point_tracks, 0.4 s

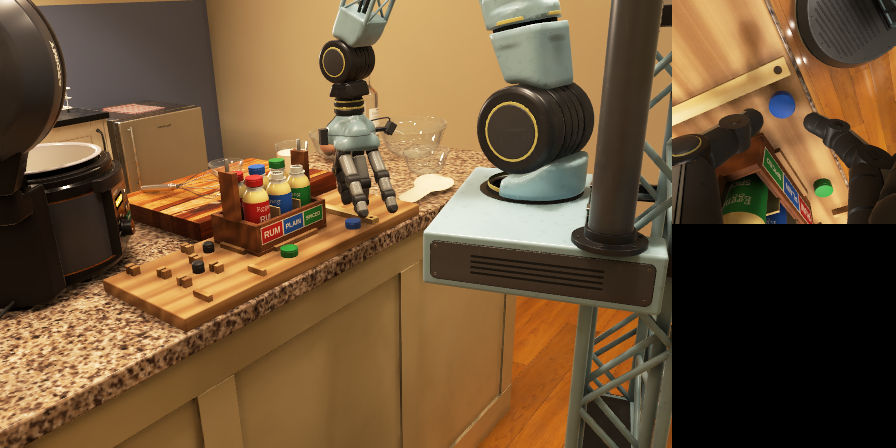R 35 -52 1244, 5 94 33, 35 29 -89, 41, tips 0 -34 176, 30 125 157, 0 31 178, -30 124 157. Camera 470, -5 -94 -34
0: (349.6, 140.3, 1.205)
1: (346.5, 194.0, 1.271)
2: (357.7, 201.5, 1.217)
3: (0.000, -0.034, 0.176)
4: (0.030, 0.125, 0.157)
5: (0.000, 0.031, 0.178)
6: (-0.030, 0.124, 0.157)

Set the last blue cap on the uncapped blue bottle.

0: (349.8, 158.3, 1.219)
1: (346.7, 210.5, 1.285)
2: (357.8, 218.6, 1.230)
3: (0.000, -0.033, 0.176)
4: (0.030, 0.124, 0.158)
